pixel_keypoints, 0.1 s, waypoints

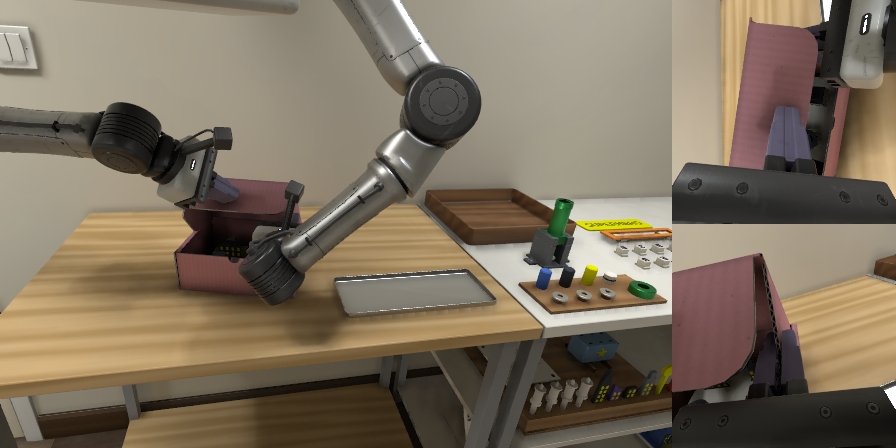R -81 1 730, 7 -40 92, 100 8 -4, 2. L -185 -51 665, 57 37 73, -8 91 -40, 0. Base. Camera 1239, 5 -91 -41

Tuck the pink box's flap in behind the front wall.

R443542499446497500464500500 L327401501388463499391444503 B500500500
